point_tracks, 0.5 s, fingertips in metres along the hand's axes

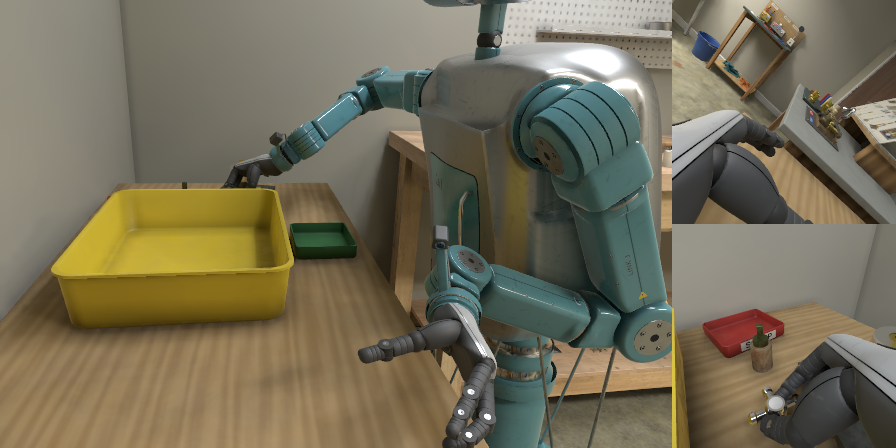R -242 -54 1198, -44 87 -22, -77 -24 60, 8, tips 15 30 124, 15 61 125, 7 44 70. L 72 161 500, -79 29 -54, -62 -43 66, 96, tips 15 12 123, 21 -106 124, 4 -106 125. Base. Camera 390, 4 -94 -33
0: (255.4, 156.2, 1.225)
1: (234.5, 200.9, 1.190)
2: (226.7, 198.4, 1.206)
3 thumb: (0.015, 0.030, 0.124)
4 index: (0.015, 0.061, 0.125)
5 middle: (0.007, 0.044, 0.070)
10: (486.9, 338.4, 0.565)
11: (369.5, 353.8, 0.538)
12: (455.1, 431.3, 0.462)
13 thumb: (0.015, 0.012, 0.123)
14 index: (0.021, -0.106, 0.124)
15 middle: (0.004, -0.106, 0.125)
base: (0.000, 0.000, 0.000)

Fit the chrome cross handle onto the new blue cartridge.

0: (261.4, 124.2, 1.277)
1: (238.4, 165.4, 1.248)
2: (233.7, 163.9, 1.261)
3 thumb: (0.016, 0.044, 0.119)
4 index: (0.018, 0.046, 0.120)
5 middle: (0.007, 0.044, 0.065)
10: (486.9, 338.3, 0.565)
11: (369.5, 353.7, 0.538)
12: (455.2, 431.2, 0.462)
